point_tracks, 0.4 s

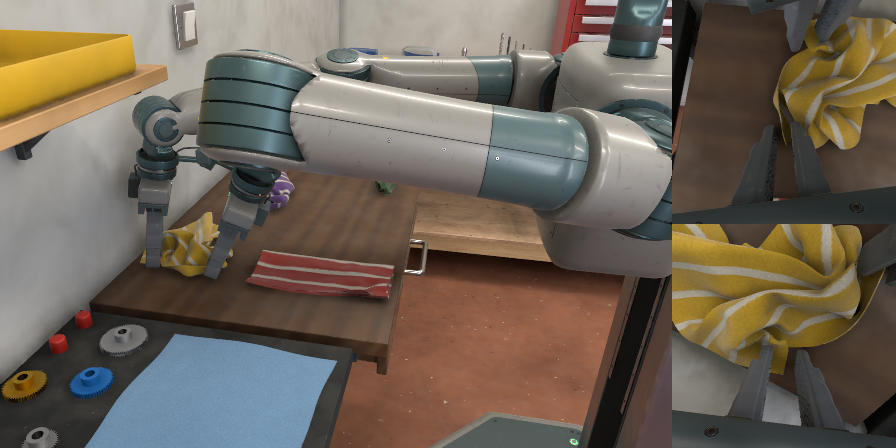R -337 58 1014, -18 87 45, 19 48 -86, 26. L -217 75 971, -43 76 48, -1 -54 84, 17. Base. Camera 1333, 1 -89 -45
0: (155.2, 196.3, 0.960)
1: (154.0, 248.0, 1.033)
2: (151.7, 261.1, 0.994)
10: (236.3, 212.8, 0.913)
11: (214.7, 258.9, 0.986)
12: (210.9, 271.4, 0.955)
base: (0.000, 0.000, 0.000)

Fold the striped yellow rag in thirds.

0: (155.4, 197.5, 0.961)
1: (154.1, 249.7, 1.032)
2: (152.0, 261.6, 0.997)
10: (235.9, 213.1, 0.914)
11: (214.4, 259.1, 0.987)
12: (210.6, 271.6, 0.956)
